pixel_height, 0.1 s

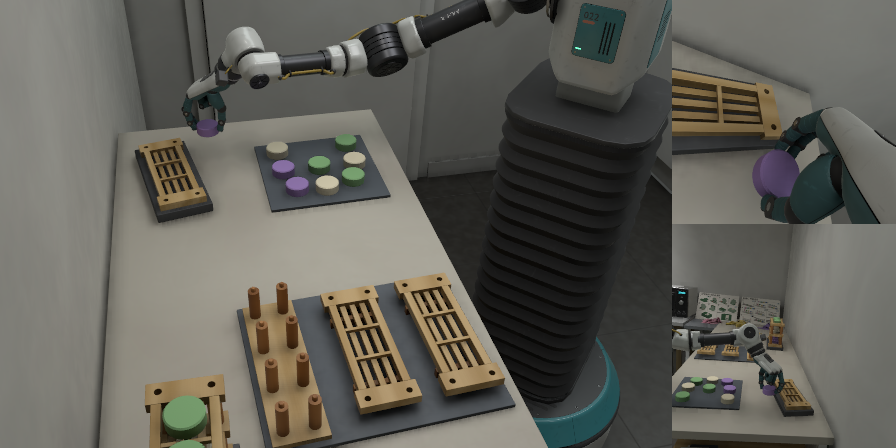R -294 821 1439, 0 100 0, -97 0 23, 45, tips 15 15 124, 24 75 125, 6 76 125, -10 43 56, -22 41 51. Base. Camera 912, 1 61 79, 100 -1 0

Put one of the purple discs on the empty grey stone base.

R206124091500500500485t501517497i499491498m500492498r500499500l500500500 B481468526
